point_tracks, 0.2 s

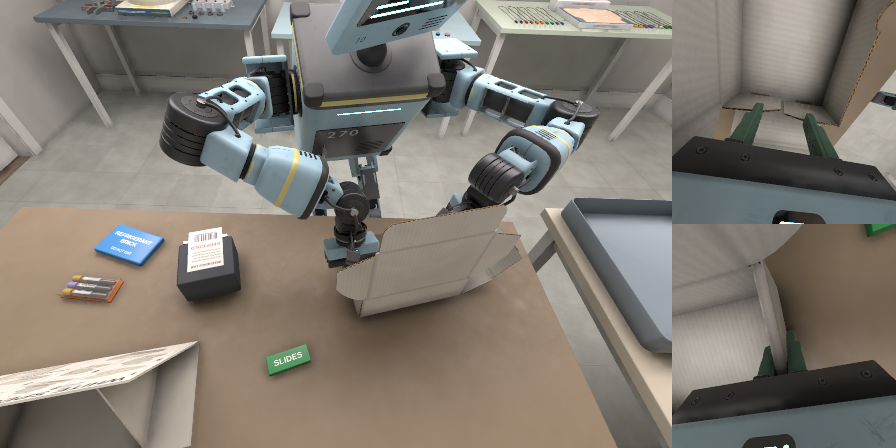R 38 139 731, 5 87 49, -97 16 -18, 9. L 273 52 736, -10 66 74, -19 -75 64, 57. Base. Camera 667, 3 -65 -76
0: (349.7, 239.1, 0.672)
1: (357.3, 281.6, 0.733)
2: (345.2, 284.1, 0.728)
10: (473.9, 209.9, 0.646)
11: (445.1, 232.9, 0.760)
12: (459.2, 258.9, 0.711)
base: (0.000, 0.000, 0.000)

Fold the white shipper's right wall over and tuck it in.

0: (350.3, 239.3, 0.686)
1: (356.7, 283.7, 0.740)
2: (345.3, 285.8, 0.734)
10: (472.7, 213.7, 0.654)
11: (444.5, 235.9, 0.767)
12: (458.5, 261.7, 0.719)
